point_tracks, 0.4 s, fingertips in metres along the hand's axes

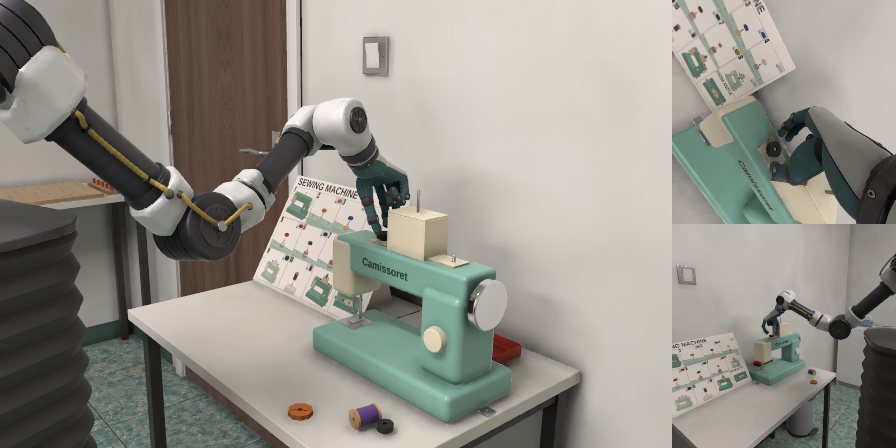R 88 -1 1187, 20 97 13, 49 -21 85, 41, tips 15 19 124, 24 75 125, 7 74 125, -10 40 66, -21 39 59. Base. Camera 559, 1 -97 -24
0: (369.8, 158.5, 1.172)
1: (375.4, 226.2, 1.162)
2: (389.5, 219.2, 1.213)
3 thumb: (0.015, 0.019, 0.124)
4 index: (0.024, 0.075, 0.125)
5 middle: (0.007, 0.074, 0.125)
6 ring: (-0.010, 0.040, 0.066)
7 little: (-0.021, 0.039, 0.059)
base: (0.000, 0.000, 0.000)

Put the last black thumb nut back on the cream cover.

0: (354.7, 150.6, 1.142)
1: (358.9, 220.1, 1.132)
2: (375.0, 213.3, 1.183)
3 thumb: (0.014, 0.018, 0.124)
4 index: (0.024, 0.074, 0.125)
5 middle: (0.006, 0.074, 0.125)
